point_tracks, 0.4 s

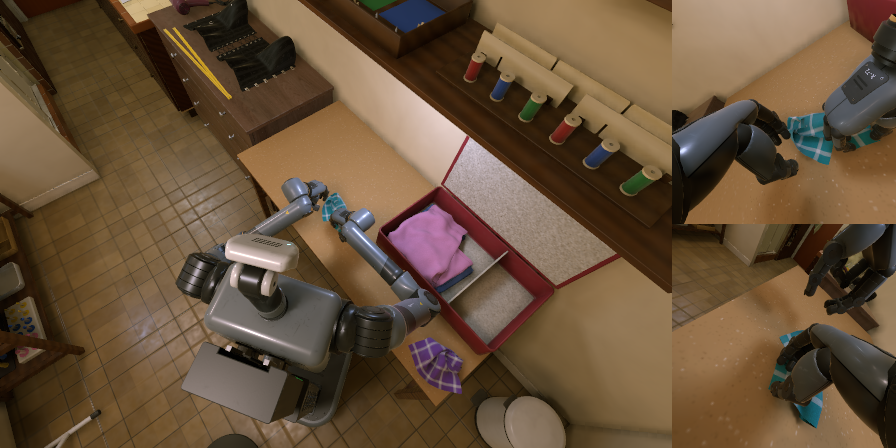R 13 16 1353, -1 47 88, -64 -68 36, 26, tips 17 25 123, 25 68 125, 6 68 125, -13 40 67. L -69 -89 1309, 1 48 88, -56 73 -40, 34, tips 17 -22 123, 26 -72 124, 6 -72 124, -13 -40 67. Base. Camera 1218, 0 -47 -88
0: (338.7, 212.5, 1.247)
1: (341.8, 230.7, 1.345)
2: (334.7, 223.0, 1.361)
3: (0.017, 0.025, 0.123)
4: (0.025, 0.068, 0.125)
5: (0.006, 0.068, 0.125)
6: (-0.013, 0.040, 0.067)
10: (316.3, 183.2, 1.204)
11: (314.1, 205.6, 1.298)
12: (321.8, 196.2, 1.320)
13: (0.017, -0.022, 0.123)
14: (0.026, -0.072, 0.124)
15: (0.006, -0.072, 0.124)
16: (-0.013, -0.040, 0.067)
base: (0.000, 0.000, 0.000)

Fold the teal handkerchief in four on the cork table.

0: (338.4, 212.7, 1.250)
1: (340.5, 229.8, 1.350)
2: (335.3, 224.2, 1.362)
3: (0.017, 0.031, 0.123)
4: (0.024, 0.061, 0.125)
5: (0.006, 0.061, 0.125)
10: (316.3, 183.1, 1.204)
11: (314.1, 205.5, 1.299)
12: (321.8, 196.1, 1.320)
14: (0.026, -0.071, 0.125)
15: (0.006, -0.072, 0.125)
